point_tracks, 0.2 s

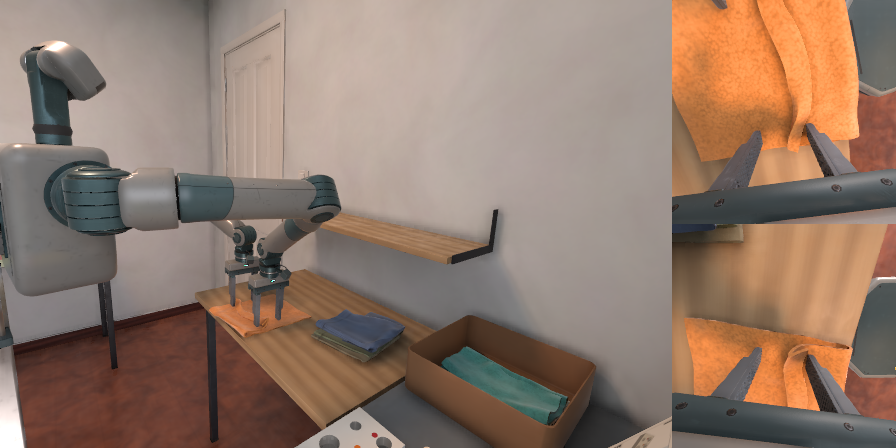R -235 326 1122, -9 97 24, -77 9 -64, 70. L -359 295 1263, -8 97 22, -79 8 -61, 70. Base. Camera 564, 4 -98 -19
0: (268.0, 285.8, 1.093)
1: (278.0, 314.5, 1.151)
2: (254.4, 321.6, 1.094)
10: (242.7, 270.1, 1.237)
11: (230.8, 301.9, 1.236)
12: (253.2, 296.7, 1.291)
base: (0.000, 0.000, 0.000)

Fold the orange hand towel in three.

0: (271.5, 285.1, 1.101)
1: (281.3, 313.5, 1.159)
2: (258.0, 320.6, 1.102)
10: (245.8, 269.6, 1.244)
11: (234.0, 301.1, 1.243)
12: (256.1, 296.0, 1.299)
